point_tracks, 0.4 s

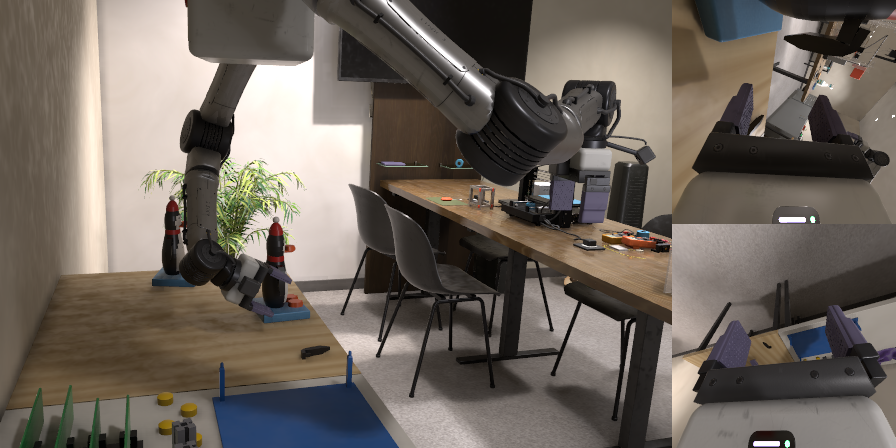R 399 -25 1046, -4 98 22, 12 22 -97, 94. L -129 149 1331, 79 41 45, 48 -88 -4, 69. Base. Camera 1323, 4 -98 -22
0: (583.2, 135.4, 1.021)
1: (558.5, 201.5, 1.102)
2: (592.1, 214.9, 0.991)
10: (224.8, 271.6, 1.278)
11: (284.2, 274.7, 1.329)
12: (264.1, 311.5, 1.333)
base: (0.000, 0.000, 0.000)

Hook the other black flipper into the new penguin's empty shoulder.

0: (583.4, 135.3, 1.020)
1: (558.8, 201.4, 1.102)
2: (592.4, 214.8, 0.991)
10: (280.1, 263.9, 1.232)
11: (321.5, 305.0, 1.284)
12: (278.8, 324.9, 1.264)
